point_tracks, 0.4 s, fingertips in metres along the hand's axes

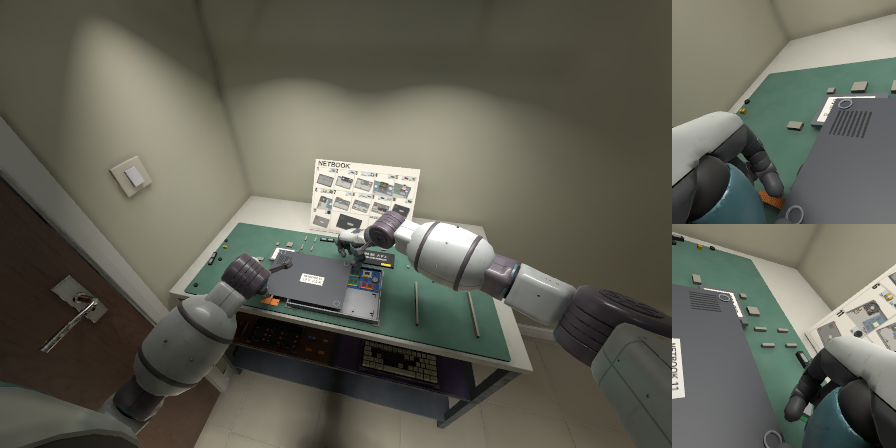R 45 131 878, -7 77 63, -58 -55 61, 12, tips 24 35 134, 26 81 135, 8 54 93. L -244 207 792, 5 72 69, 58 55 -61, 12, tips 24 -36 133, 26 -81 135, 9 -54 93. Base. Head 13 41. Camera 722, 0 -76 -66
0: (351.2, 234.4, 0.803)
1: (350.2, 262.0, 0.869)
2: (344.8, 256.4, 0.888)
3 thumb: (0.024, 0.035, 0.134)
4 index: (0.026, 0.081, 0.135)
5 middle: (0.008, 0.054, 0.093)
10: (249.2, 264.4, 0.709)
11: (261.9, 290.0, 0.782)
12: (258.1, 283.1, 0.801)
13 thumb: (0.024, -0.036, 0.133)
14 index: (0.026, -0.081, 0.135)
15 middle: (0.009, -0.054, 0.093)
base: (0.000, 0.000, 0.000)
head: (0.224, 0.714)

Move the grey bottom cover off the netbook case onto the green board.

0: (349.8, 238.8, 0.810)
1: (349.0, 265.9, 0.876)
2: (343.6, 260.1, 0.895)
3 thumb: (0.025, 0.035, 0.134)
4 index: (0.026, 0.082, 0.135)
10: (252.3, 266.8, 0.721)
11: (264.5, 291.9, 0.795)
12: (260.7, 285.0, 0.814)
13 thumb: (0.024, -0.036, 0.134)
15 middle: (0.008, -0.054, 0.092)
head: (0.223, 0.714)
